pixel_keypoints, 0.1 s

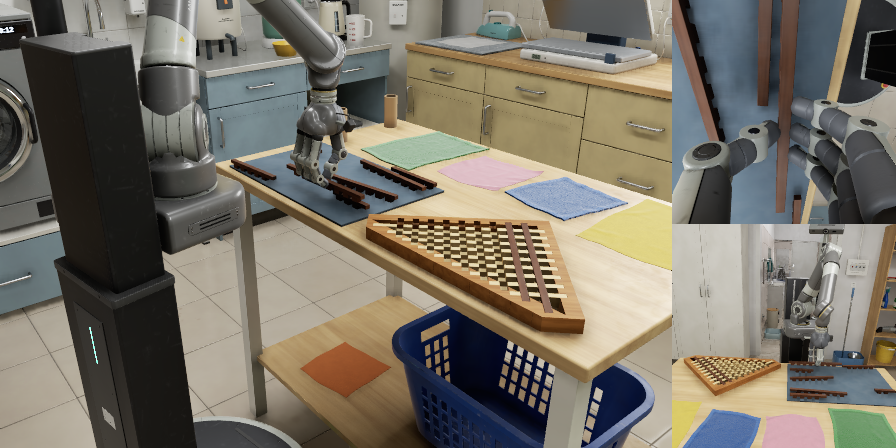R -34 -118 1570, -3 92 38, -78 22 -59, 8, tips 0 -16 175, 30 15 178, 0 15 177, -30 16 178. Base. Camera 612, -2 -91 -42

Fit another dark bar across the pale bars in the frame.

R496346481497420480492423482t500513495i500493498m500494498r500494498 B500500500
